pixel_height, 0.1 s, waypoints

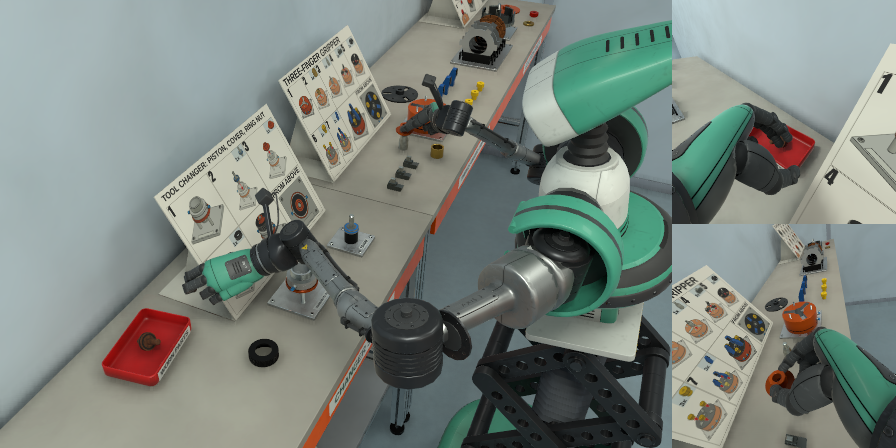R 180 800 1476, -68 62 39, 50 0 86, 9, tips 15 30 124, 16 63 125, 7 45 62, -10 43 56, -22 41 51. L -248 832 930, -52 74 43, 77 18 62, 32, tips 15 -23 124, 24 -71 125, 7 -71 125, -10 -41 65, -21 -39 59. Base. Camera 966, 0 60 80, 100 0 0

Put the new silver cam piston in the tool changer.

R407124167500500500491t501511497i502489496m500500500r500499500l500500500 L234254147481520494500t500501500i500500500m500500501r500500501l501500501 B500500500
